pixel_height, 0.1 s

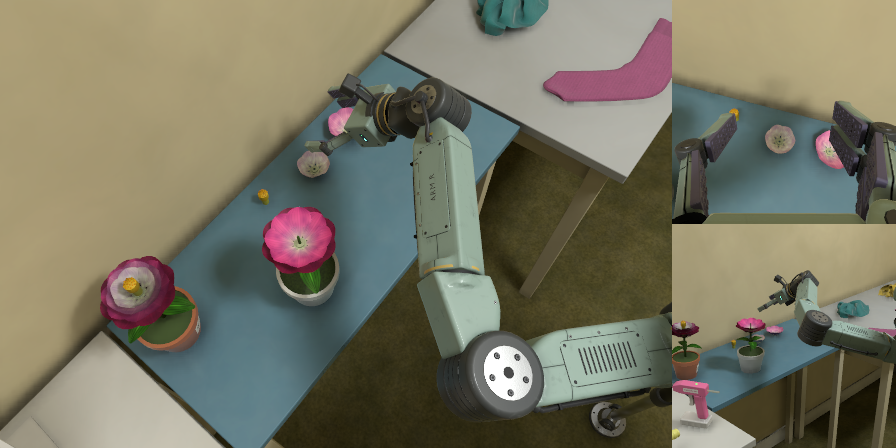R -73 742 610, -69 58 43, 45 -12 89, 95. Base. Camera 942, -7 87 48, 100 8 0

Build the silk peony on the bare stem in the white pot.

R332110173501508500500 B500500500
